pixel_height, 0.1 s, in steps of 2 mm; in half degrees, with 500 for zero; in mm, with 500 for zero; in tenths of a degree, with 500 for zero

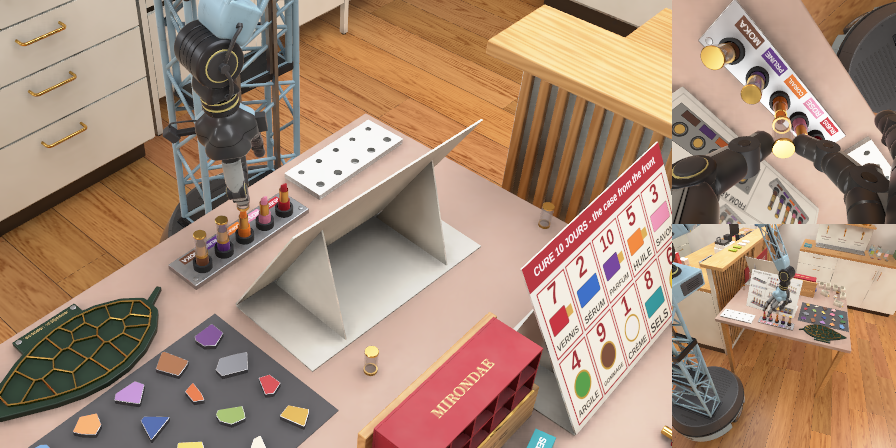R -143 998 1177, 12 99 6, -7 -6 100, 17, tips 0 -22 175, 30 95 176, 0 18 177, -30 95 177. Base. Camera 1982, 1 68 74, 100 -2 0

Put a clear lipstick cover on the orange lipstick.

R241190487500500500485t500506498i500500500m500490496r500501500 B500500500
